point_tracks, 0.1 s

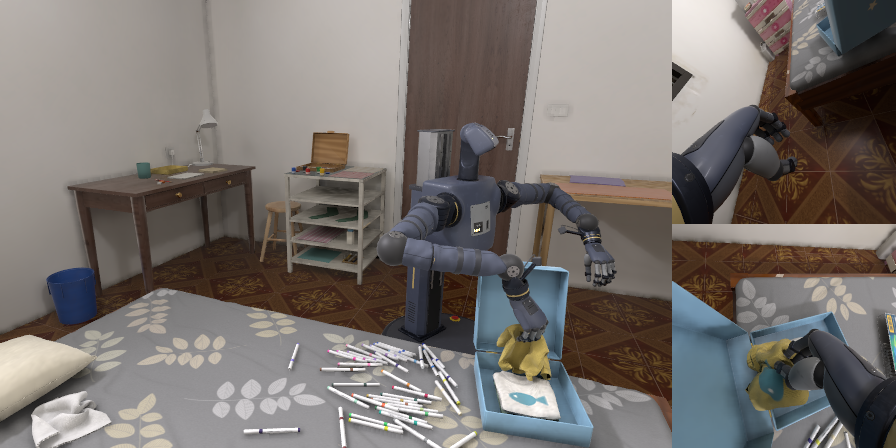R 546 308 1184, 6 71 70, 55 56 -62, 0, tips 24 53 120, 21 65 127, 4 49 121, -12 52 122, -28 54 109. L 939 207 1509, -1 98 19, 2 -19 98, 34, tips 15 -23 124, 21 -71 125, 4 -72 125, -13 -72 122, -28 -74 109. Base. Camera 791, 0 -96 -28
0: (537.1, 306.2, 1.100)
1: (522.3, 327.7, 1.190)
2: (528.1, 332.8, 1.177)
3: (0.024, 0.053, 0.120)
4: (0.021, 0.065, 0.127)
5: (0.004, 0.049, 0.121)
6: (-0.012, 0.052, 0.122)
7: (-0.028, 0.054, 0.109)
10: (596.1, 247.8, 1.486)
11: (587.5, 277.3, 1.535)
12: (596.2, 282.1, 1.483)
13: (0.015, -0.023, 0.124)
14: (0.021, -0.071, 0.125)
15: (0.004, -0.072, 0.125)
16: (-0.013, -0.072, 0.122)
17: (-0.028, -0.074, 0.109)
base: (0.000, 0.000, 0.000)

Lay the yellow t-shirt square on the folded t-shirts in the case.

0: (537.3, 307.9, 1.096)
1: (522.5, 329.4, 1.185)
2: (528.3, 334.5, 1.173)
3: (0.021, 0.080, 0.101)
4: (0.020, 0.034, 0.113)
5: (0.004, 0.046, 0.119)
6: (-0.013, 0.052, 0.122)
10: (596.1, 247.8, 1.486)
11: (587.5, 277.3, 1.535)
12: (596.2, 282.0, 1.483)
